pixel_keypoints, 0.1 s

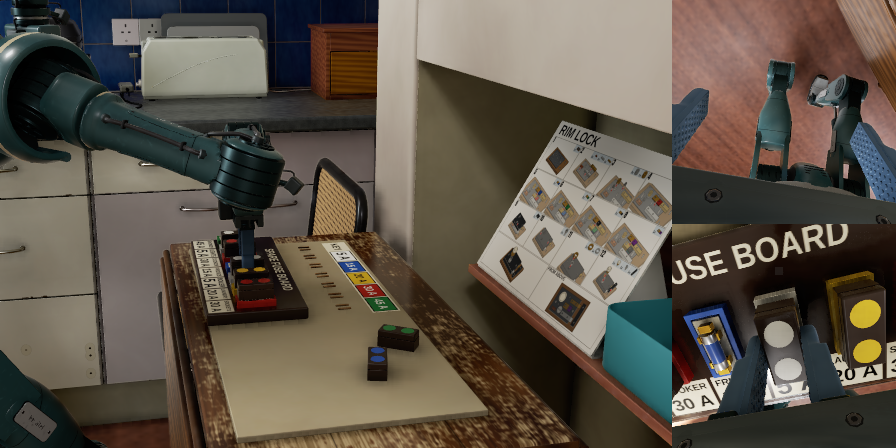R -153 62 1520, 0 96 27, 21 26 -94, 26. L -565 -254 1675, -1 96 27, 80 17 -57, 110. Base. Camera 1294, 1 -96 -27

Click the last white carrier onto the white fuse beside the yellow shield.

R409452500410551492411556508 L197202500 B500500500
